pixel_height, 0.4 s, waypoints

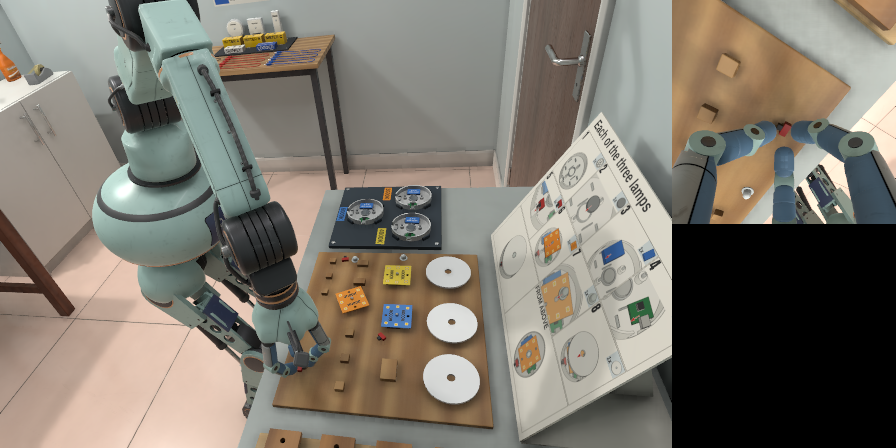R -143 582 417, -1 100 0, -99 -1 16, 16, tips 0 -16 146, 14 8 146, -14 8 146. Base. Camera 617, -9 61 79, 99 14 0

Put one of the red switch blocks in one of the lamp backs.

R299363020500500500501t500500500i500500500m500500500 B500500500
